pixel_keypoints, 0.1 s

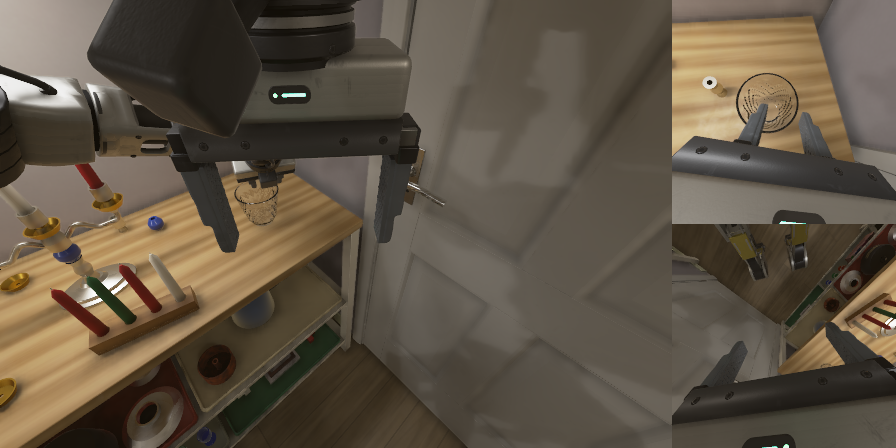R -23 4 214, 0 74 68, -100 6 -6, 110. L -156 -99 613, -20 19 96, 94 -23 24, 45. Base. Head -5 43. Camera 479, 0 -74 -68

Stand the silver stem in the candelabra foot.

R451238500 L423399499441429499412437500 B500500500
